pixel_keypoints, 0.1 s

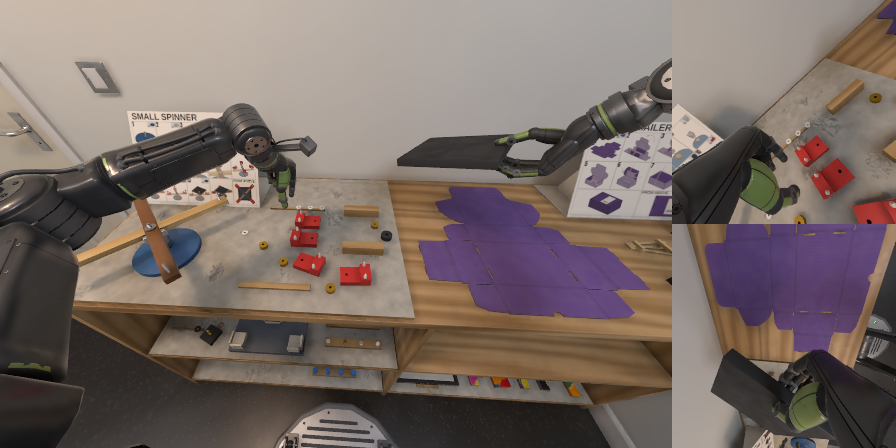R 356 -158 485, -73 -25 64, 19 82 54, 13, tips 15 31 124, 22 59 125, 5 59 125, -13 59 121, -27 60 109. L -124 -69 582, -2 78 62, -15 61 -78, 22, tips 15 -21 124, 15 -71 126, 6 -43 74, -10 -40 66, -21 -39 60. Base. Head 3 44. Camera 512, 0 -72 -69

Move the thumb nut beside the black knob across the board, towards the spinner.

R745399505668386512666400498t504537482i498478491m500490496r501496499l500500500 L472397523471465533477456518t500499500i500499500m500500500r500500500l500500500 B500500500
